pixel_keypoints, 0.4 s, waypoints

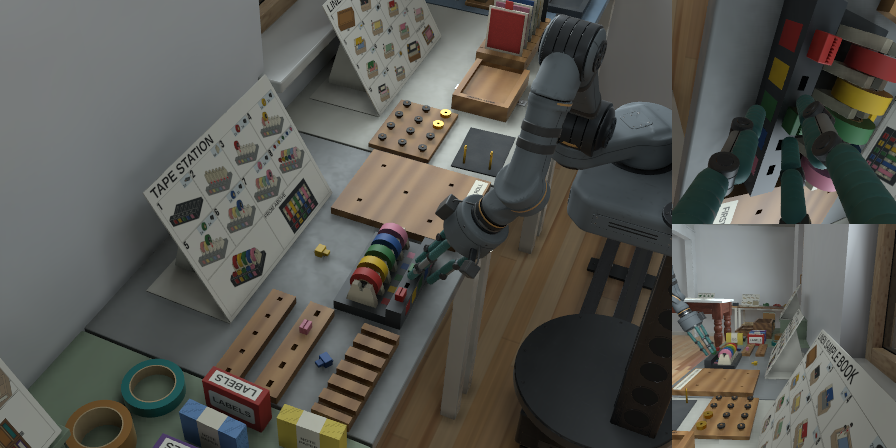R 164 87 1651, -47 49 73, -74 23 -63, 34. Base. Camera 1232, -1 -74 -67

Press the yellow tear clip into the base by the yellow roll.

R623507490596549490577559490 B500500500
